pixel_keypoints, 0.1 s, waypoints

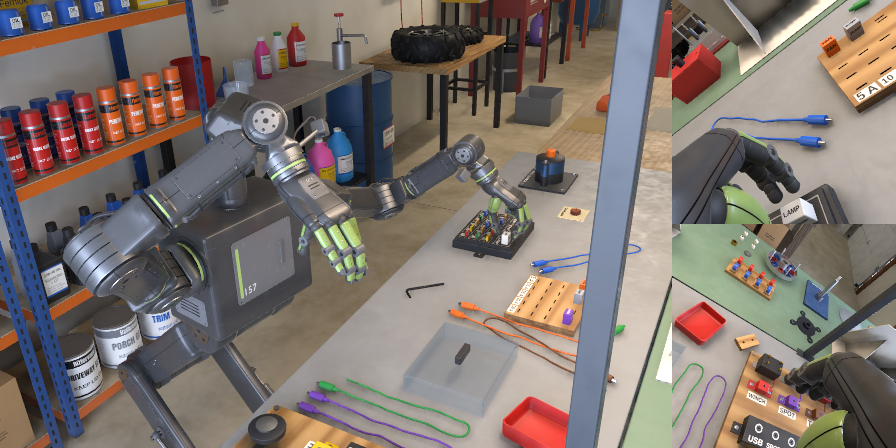R -7 53 1020, 5 90 43, 76 25 -61, 96, tips 15 -12 123, 21 106 124, 4 106 125, -13 107 122, -28 104 102. L 421 18 1645, 7 91 41, -89 -13 44, 25, tips 14 -27 124, 24 -66 125, 4 -67 125, -10 -42 58, -22 -41 53. Base. Camera 1676, -5 -90 -44

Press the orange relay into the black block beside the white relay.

R490442500467535500524566500t500500500 L684432469670499472692504470t501501501i499498500m502500500r500501506l501502505 B500500500
